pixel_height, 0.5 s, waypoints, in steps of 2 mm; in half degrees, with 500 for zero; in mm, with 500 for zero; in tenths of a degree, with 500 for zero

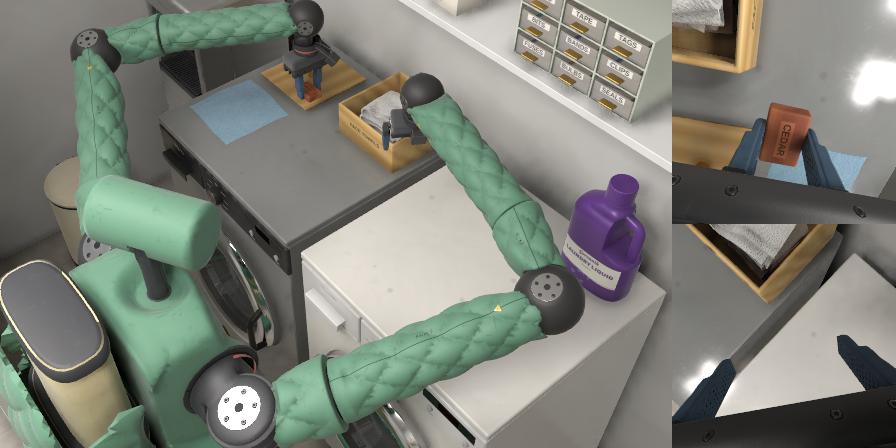R 146 1218 1368, -2 93 37, 100 -1 7, 110. L -95 1278 1639, 0 100 0, -81 -1 -59, 39. Base. Camera 2265, -2 73 68, 100 2 0

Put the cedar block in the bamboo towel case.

R412142524 L383095490500496500481 B500500500
